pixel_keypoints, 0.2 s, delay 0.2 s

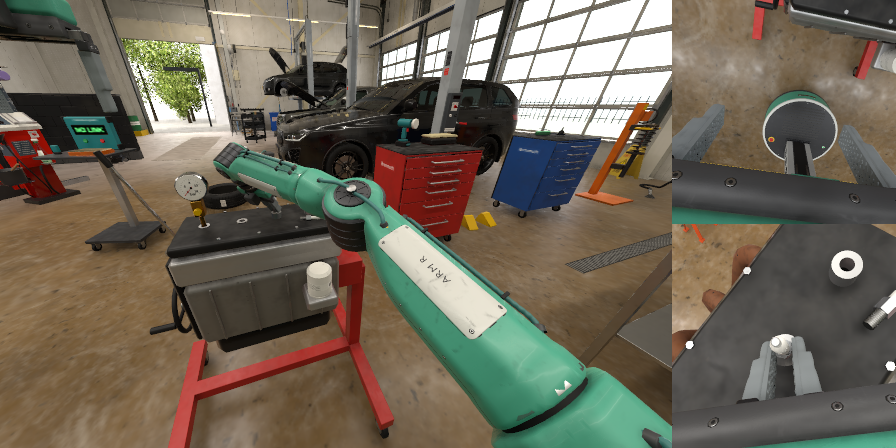R -202 -55 736, 26 49 83, 89 21 -40, 16. L -401 -172 320, 0 88 47, 95 -15 28, 110. Camera 336, 0 -88 -47

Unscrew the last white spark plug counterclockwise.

R422440490436473491441474505 L163150504277320503160319503
